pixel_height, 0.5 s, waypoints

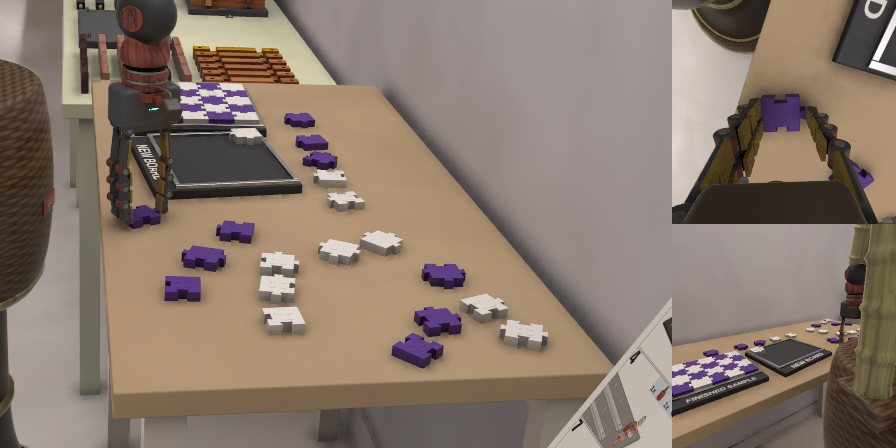R -229 629 1514, 0 100 0, 79 0 61, 51. Base. Camera 659, 3 39 92, 100 -9 0

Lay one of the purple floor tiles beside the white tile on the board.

R148171068500516500495
